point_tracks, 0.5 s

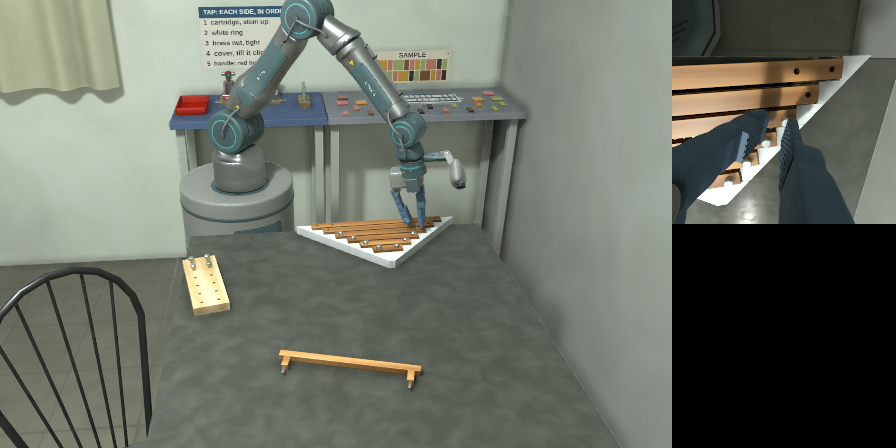R 219 -12 1692, 16 89 43, 97 -6 -25, 19. Base. Camera 1584, 0 -89 -46
0: (412.8, 176.9, 1.641)
1: (410.6, 219.1, 1.697)
2: (425.3, 218.2, 1.687)
base: (0.000, 0.000, 0.000)

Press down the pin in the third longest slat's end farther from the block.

0: (413.0, 183.1, 1.648)
1: (410.8, 224.9, 1.705)
2: (425.5, 224.1, 1.695)
